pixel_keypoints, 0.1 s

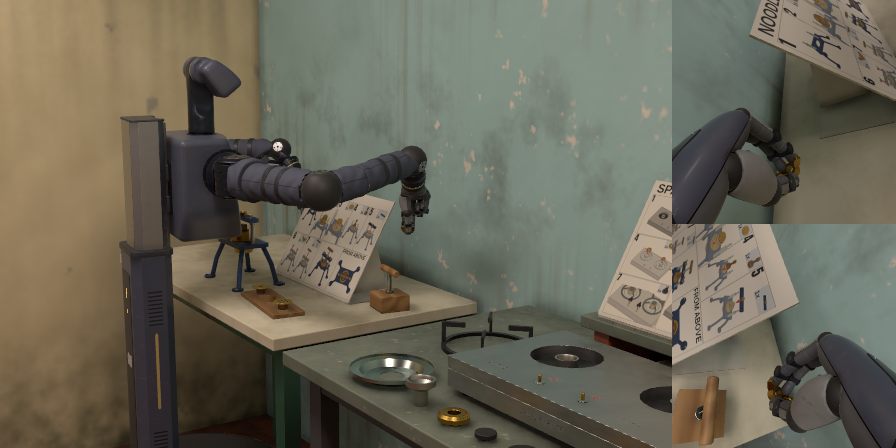R 189 10 2617, 1 98 22, 13 -22 97, 6, tips 14 33 124, 25 55 126, 6 54 125, -10 43 56, -22 42 51. L -93 -40 3169, 6 99 15, -80 -4 60, 7, tips 14 -33 125, 24 -55 126, 6 -54 125, -10 -43 56, -22 -42 51. Base. Camera 1482, -1 -98 -19

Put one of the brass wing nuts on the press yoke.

R565424495564493496565491493t502512496i498493497m500496498r499500501l500500500 L460407495460463494464464497t502487496i498508497m500505498r500500500l500500500 B500500500
